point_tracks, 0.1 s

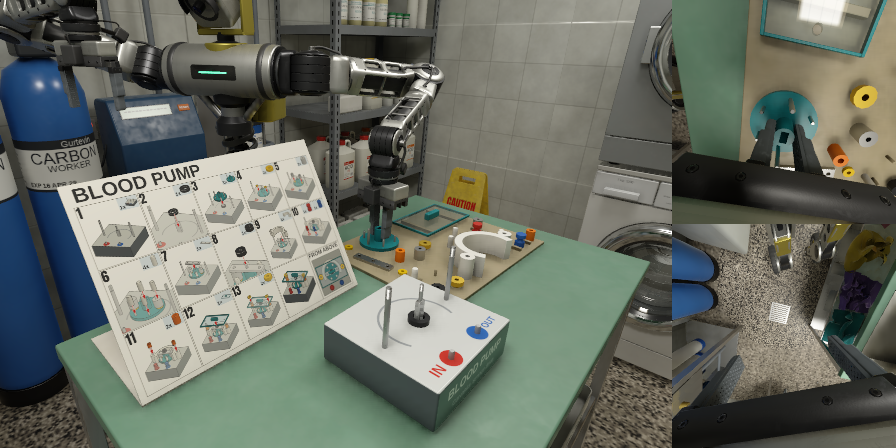R -507 -256 890, -1 92 40, 96 13 -26, 110. L 101 17 970, -2 92 39, 66 31 -68, 23. Base. Camera 440, 1 -92 -40
0: (82.9, 40.2, 0.842)
1: (71.4, 100.5, 0.907)
2: (120.9, 103.6, 0.873)
10: (382.1, 180.3, 0.923)
11: (385.8, 233.2, 0.955)
12: (372.2, 227.3, 0.985)
base: (0.000, 0.000, 0.000)

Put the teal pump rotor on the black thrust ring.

0: (82.9, 40.1, 0.842)
1: (71.4, 100.4, 0.907)
2: (120.9, 103.6, 0.873)
10: (381.6, 174.0, 0.911)
11: (381.6, 226.2, 0.952)
12: (375.1, 223.5, 0.965)
